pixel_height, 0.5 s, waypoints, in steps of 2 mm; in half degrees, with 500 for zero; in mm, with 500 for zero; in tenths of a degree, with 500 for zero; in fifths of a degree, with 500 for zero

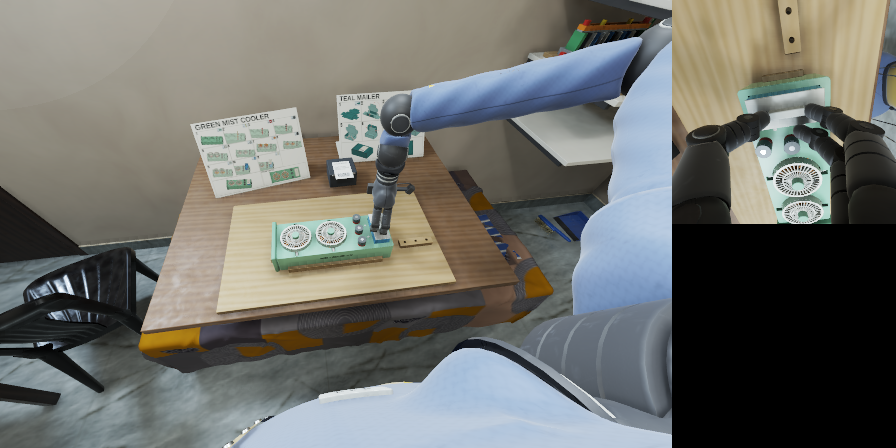R 136 647 558, -2 100 0, -8 0 -100, 37, tips 0 -30 176, 15 36 178, -15 24 176. Base. Head -18 50. Camera 1581, 0 77 64, 100 0 0

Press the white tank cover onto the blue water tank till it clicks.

R377219469500500500486t500509497i500487497m500500500 B500500500 E499500
